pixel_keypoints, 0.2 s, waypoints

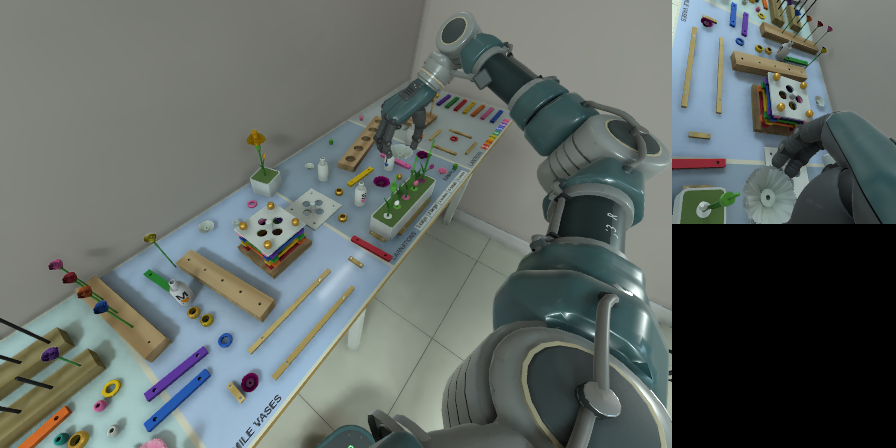R 140 -171 627, 1 65 76, -94 27 -22, 51, tips 15 5 125, 24 72 125, 6 71 126, -10 41 59, -21 41 53. Base. Head -34 49. Camera 632, 0 -66 -75

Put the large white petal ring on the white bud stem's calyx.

R568336524568403522546411527t500505500i500498500m500497499r500500500l501500501 B500500500
